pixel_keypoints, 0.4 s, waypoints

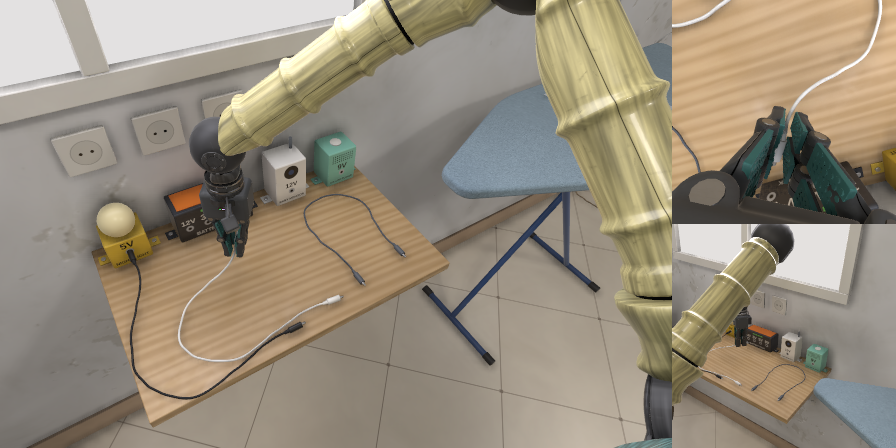R -195 34 856, -5 68 73, -100 -8 0, 10. Camera 752, 6 -68 -73

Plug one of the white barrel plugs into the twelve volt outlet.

R363465517379528518368532512
